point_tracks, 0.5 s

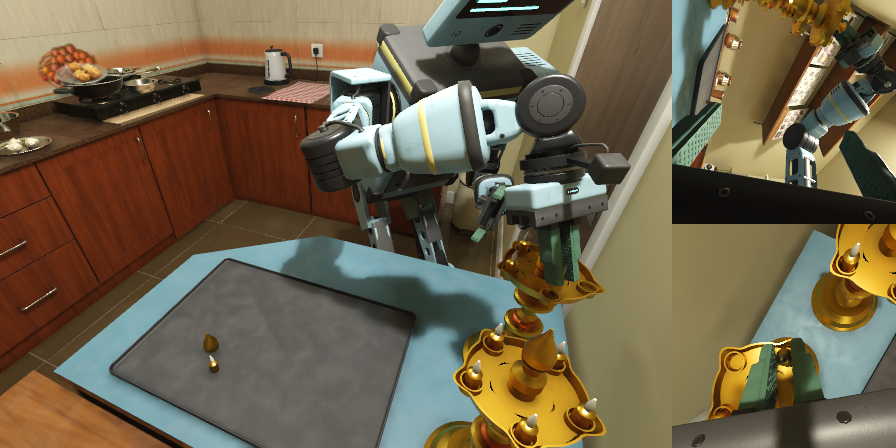R 291 63 441, 17 98 13, -95 20 -24, 14. L 366 -16 830, -56 28 -78, 24 -85 -47, 110. Base. Camera 578, -1 -83 -56
0: (552.5, 179.7, 0.425)
1: (571.0, 269.1, 0.445)
2: (549.9, 275.3, 0.436)
10: (495.5, 204.6, 0.924)
11: (498.3, 192.6, 0.799)
12: (474.4, 238.5, 0.861)
base: (0.000, 0.000, 0.000)

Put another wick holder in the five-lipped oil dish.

0: (551.4, 183.8, 0.428)
1: (565.7, 273.6, 0.447)
2: (553.3, 277.3, 0.442)
10: (495.6, 204.6, 0.924)
11: (498.4, 192.5, 0.799)
12: (474.5, 238.5, 0.861)
